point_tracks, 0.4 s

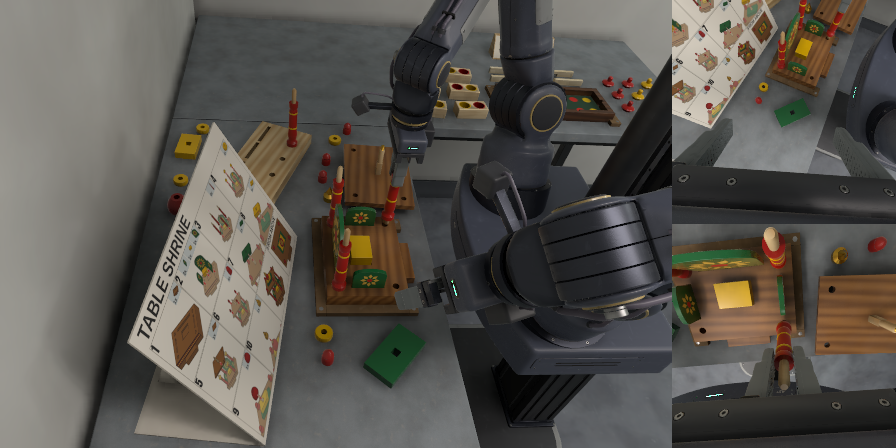R 113 -91 960, -9 69 72, -6 -73 69, 19. L 131 71 593, -28 22 93, 92 -21 32, 110. Base. Camera 1587, 10 -69 -72
0: (408.2, 120.2, 0.874)
1: (397.3, 181.0, 0.947)
2: (394.3, 167.0, 0.974)
10: (512.3, 270.8, 0.480)
11: (496.4, 271.9, 0.614)
12: (399.6, 299.7, 0.571)
base: (0.000, 0.000, 0.000)

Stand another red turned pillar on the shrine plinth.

0: (408.4, 120.4, 0.876)
1: (396.1, 177.6, 0.955)
2: (394.6, 170.4, 0.969)
10: (512.2, 270.6, 0.481)
11: (496.3, 271.8, 0.614)
12: (399.5, 299.6, 0.572)
